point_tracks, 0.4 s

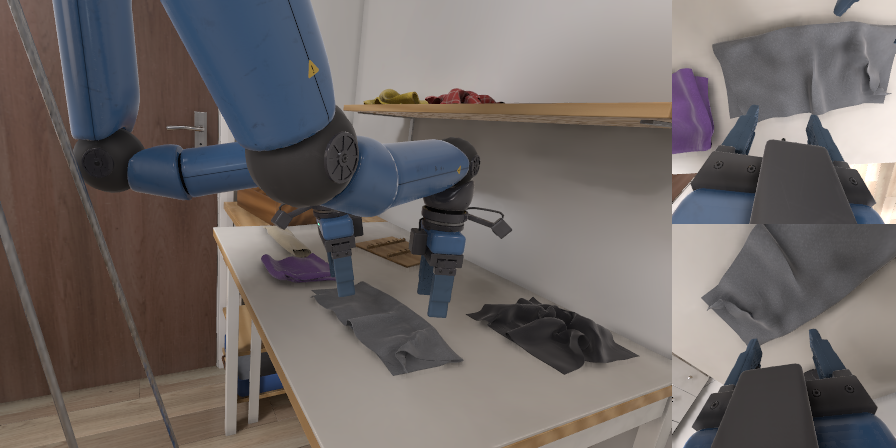R 158 122 645, -7 96 27, 0 -27 96, 69. L 10 97 692, 13 94 32, 17 29 -94, 70. Base. Camera 336, 8 -96 -25
0: (441.1, 227.4, 0.613)
1: (437.4, 310.0, 0.602)
2: (424.7, 285.6, 0.688)
10: (331.7, 213.5, 0.654)
11: (345.6, 289.1, 0.649)
12: (336.1, 267.5, 0.734)
base: (0.000, 0.000, 0.000)

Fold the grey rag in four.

0: (435.8, 225.8, 0.635)
1: (436.8, 305.6, 0.624)
2: (415.8, 282.6, 0.708)
10: (332.3, 219.9, 0.637)
11: (351.6, 295.8, 0.638)
12: (333.9, 273.7, 0.719)
